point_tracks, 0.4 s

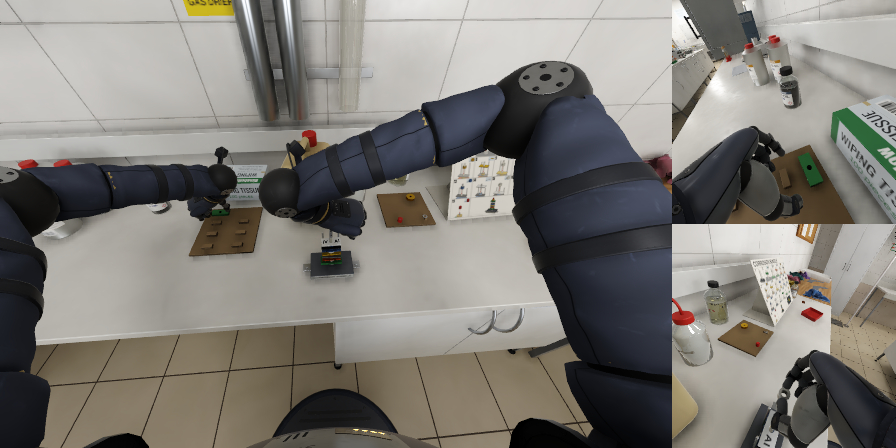R 17 -1 530, -4 35 94, 99 -9 7, 5, tips 18 32 107, 18 59 108, 6 44 66, -10 42 59, -22 41 53. L -390 -46 722, -4 35 94, 100 -7 6, 39, tips 15 -10 124, 15 -84 125, 7 -44 74, -10 -40 66, -21 -39 60. Base. Camera 561, 0 -68 -73
0: (346.6, 200.1, 0.418)
1: (336.8, 223.2, 0.529)
2: (347.3, 222.3, 0.531)
3: (0.018, 0.032, 0.107)
4: (0.018, 0.059, 0.108)
5: (0.006, 0.044, 0.066)
6: (-0.010, 0.042, 0.059)
7: (-0.022, 0.041, 0.053)
10: (193.3, 190.6, 0.609)
11: (223.4, 208.0, 0.723)
12: (204.6, 209.2, 0.720)
13: (0.015, -0.010, 0.124)
14: (0.015, -0.084, 0.125)
15: (0.007, -0.044, 0.074)
16: (-0.010, -0.040, 0.066)
17: (-0.021, -0.039, 0.060)
base: (0.000, 0.000, 0.000)

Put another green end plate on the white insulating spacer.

0: (332.4, 209.8, 0.406)
1: (327.3, 231.7, 0.518)
2: (335.9, 231.2, 0.519)
3: (0.016, 0.034, 0.106)
4: (0.019, 0.054, 0.106)
5: (0.006, 0.045, 0.066)
6: (-0.010, 0.042, 0.058)
10: (193.0, 190.2, 0.634)
11: (222.2, 206.9, 0.749)
12: (204.1, 208.0, 0.745)
